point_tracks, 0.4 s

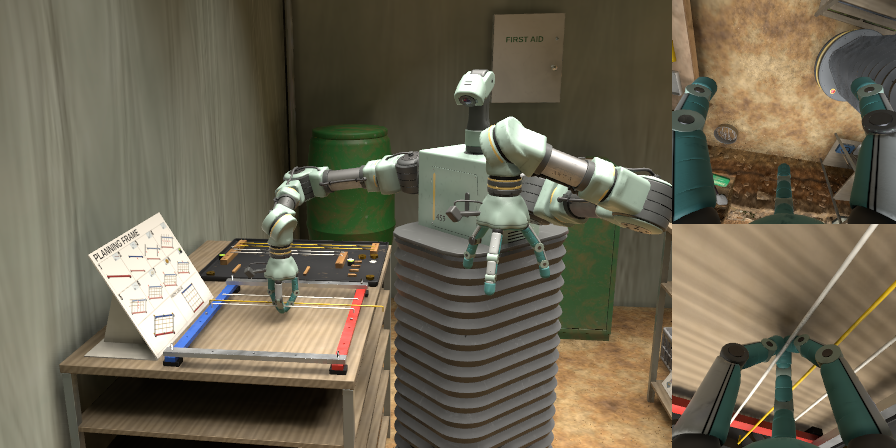R -148 230 1917, 1 97 26, 13 -26 96, 0, tips 0 -8 146, 6 3 147, -6 3 146. L 300 90 1265, 2 97 26, -56 -20 80, 142, tips 0 82 147, 71 -41 147, -71 -41 147. Base. Camera 743, -2 -97 -26
0: (280.1, 265.1, 1.885)
1: (280.8, 307.7, 1.907)
2: (282.3, 305.0, 1.926)
3: (0.000, -0.008, 0.146)
4: (0.006, 0.003, 0.147)
5: (-0.006, 0.003, 0.146)
10: (502.4, 208.3, 1.234)
11: (467.7, 261.2, 1.329)
12: (534.9, 284.3, 1.200)
13: (0.000, 0.082, 0.147)
14: (0.071, -0.041, 0.147)
15: (-0.071, -0.041, 0.147)
base: (0.000, 0.000, 0.000)

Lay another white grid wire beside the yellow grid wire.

0: (280.1, 267.7, 1.888)
1: (280.8, 310.3, 1.909)
2: (282.3, 307.5, 1.928)
3: (0.000, -0.002, 0.143)
4: (-0.003, -0.002, 0.142)
5: (0.002, -0.001, 0.142)
10: (502.3, 208.3, 1.234)
11: (467.7, 261.3, 1.329)
12: (535.0, 284.3, 1.200)
